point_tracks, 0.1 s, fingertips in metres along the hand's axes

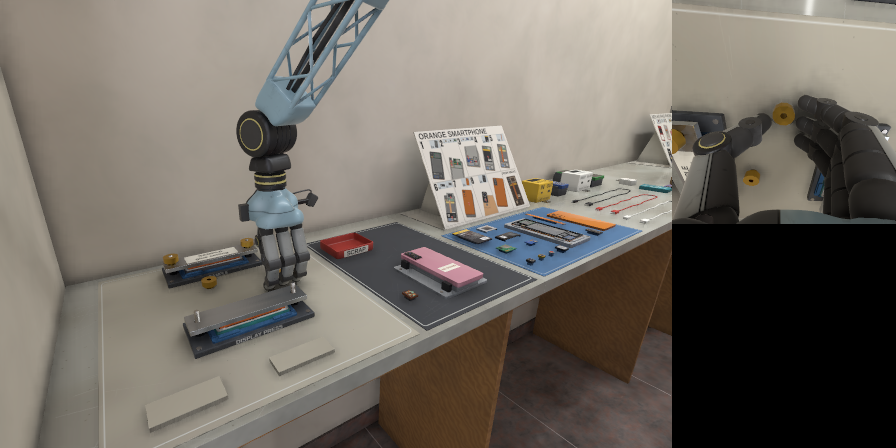R -123 96 739, 1 94 33, 55 27 -79, 33, tips 0 -29 176, 30 27 178, 0 27 178, -30 27 178. Base. Camera 358, -1 -94 -33
0: (271.9, 214.3, 0.700)
1: (270.4, 265.0, 0.760)
2: (281.2, 274.6, 0.718)
3 thumb: (0.000, -0.029, 0.176)
4 index: (0.030, 0.027, 0.178)
5 middle: (0.000, 0.027, 0.178)
6 ring: (-0.030, 0.027, 0.178)
base: (0.000, 0.000, 0.000)

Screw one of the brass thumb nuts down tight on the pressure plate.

0: (271.9, 214.5, 0.700)
1: (272.1, 266.7, 0.753)
2: (279.3, 273.0, 0.725)
3 thumb: (0.000, -0.019, 0.176)
4 index: (0.030, 0.017, 0.178)
5 middle: (0.000, 0.017, 0.178)
6 ring: (-0.030, 0.017, 0.178)
